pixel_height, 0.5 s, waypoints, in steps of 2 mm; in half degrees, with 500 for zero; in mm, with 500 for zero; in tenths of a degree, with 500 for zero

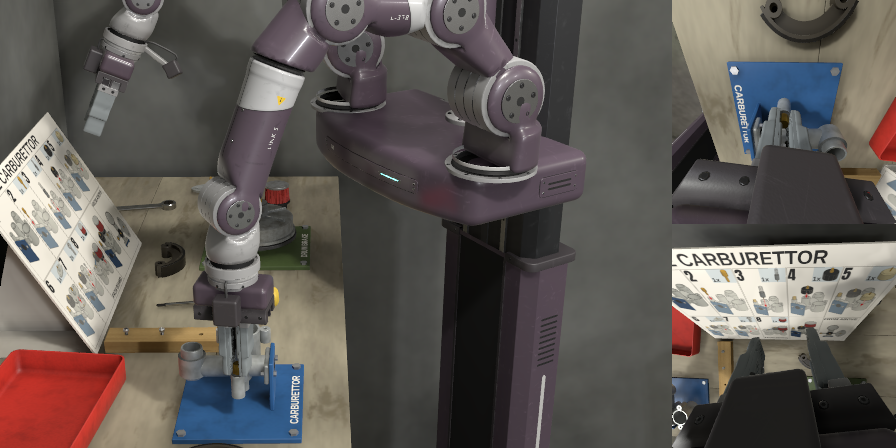R -394 466 1549, -41 91 -9, -20 0 98, 51. L -129 669 1126, 0 100 0, -99 0 16, 11. Base. Camera 1583, 0 39 92, 100 0 0

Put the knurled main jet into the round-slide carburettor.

R093120559 L236363456500629500489
